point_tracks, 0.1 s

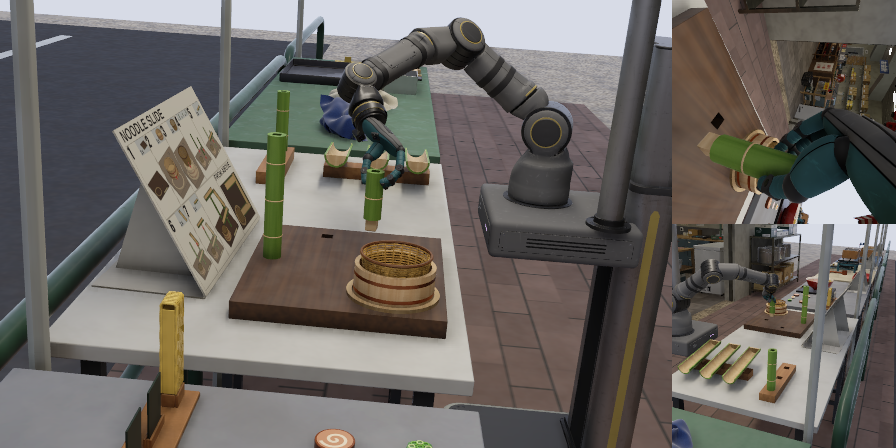R 71 -78 1559, -36 85 -38, 90 21 -38, 26, tips 14 20 105, 17 59 105, 3 57 106. Base. Camera 582, 6 -95 -32
0: (397.3, 124.7, 1.605)
1: (363.2, 176.8, 1.568)
2: (386.8, 181.7, 1.550)
3: (0.014, 0.020, 0.105)
4: (0.017, 0.059, 0.105)
5: (0.003, 0.057, 0.106)
base: (0.000, 0.000, 0.000)

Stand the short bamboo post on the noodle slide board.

0: (413.9, 137.0, 1.583)
1: (388.3, 192.1, 1.539)
2: (405.6, 195.1, 1.530)
3: (0.015, 0.032, 0.103)
4: (0.017, 0.050, 0.103)
5: (0.003, 0.054, 0.105)
